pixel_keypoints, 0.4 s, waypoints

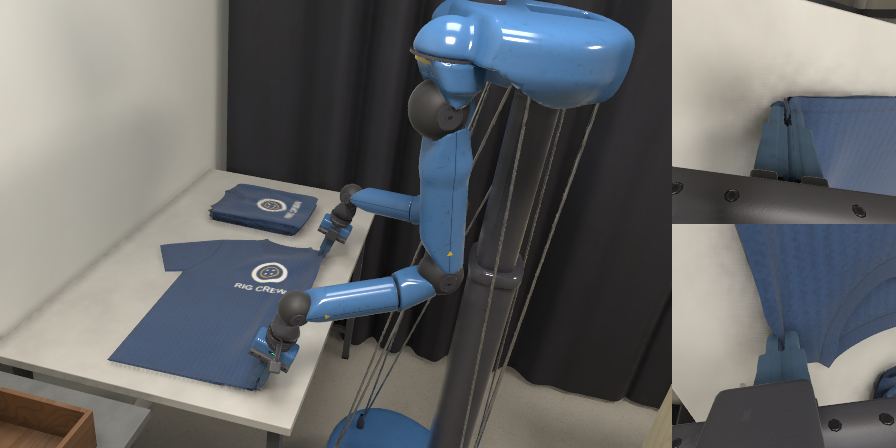R -41 90 1843, -40 78 47, -89 -46 0, 4. L -174 352 1300, -40 78 47, -89 -46 0, 4. Base. Camera 945, 10 -89 -45

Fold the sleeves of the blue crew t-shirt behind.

R503500501493547501484540501 L445679501420728501432737501 B500500500
